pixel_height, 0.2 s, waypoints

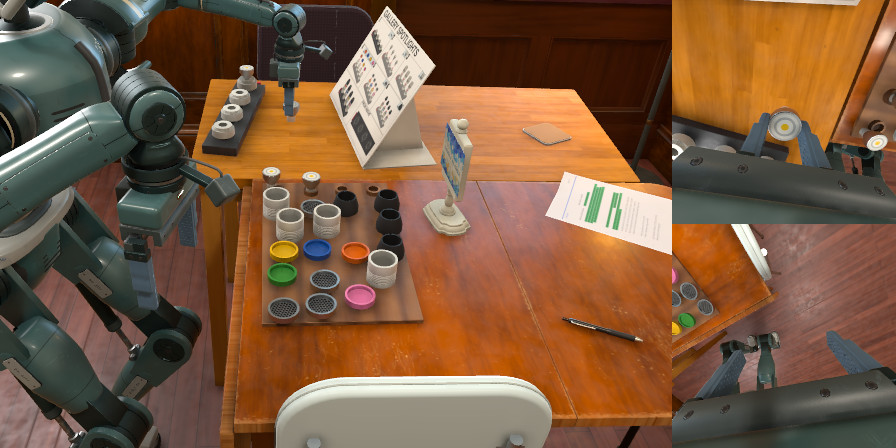R -172 519 628, 1 100 0, -20 0 -98, 110. L -75 719 1489, 1 100 0, 1 0 -100, 38. Base. Camera 838, 3 58 81, 100 -5 0

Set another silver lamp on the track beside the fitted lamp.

L277096119500500500463 B500500500
